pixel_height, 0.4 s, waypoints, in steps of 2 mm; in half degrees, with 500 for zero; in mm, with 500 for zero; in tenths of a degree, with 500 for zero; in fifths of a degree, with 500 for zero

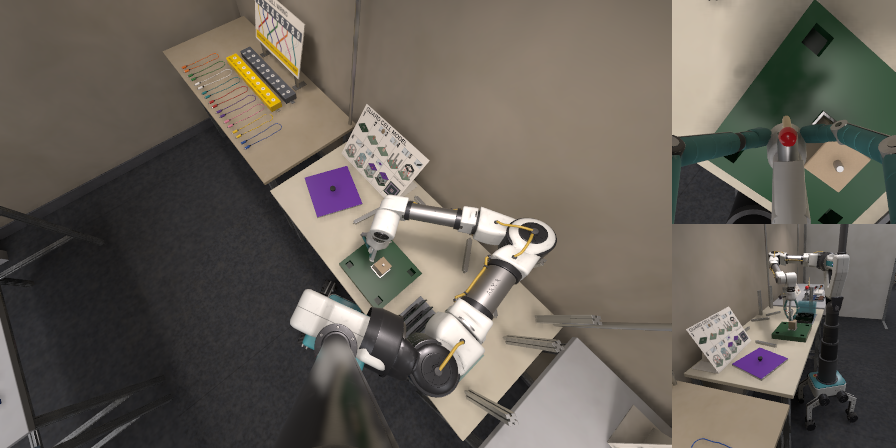R 149 985 263, 1 100 0, 72 0 -69, 26, tips 0 -18 198, 19 11 199, -16 10 199. Base. Head 24 69. Camera 1993, 0 93 36, 100 0 0

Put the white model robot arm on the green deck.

R379255511499442500485t500517494i473486489m525485490
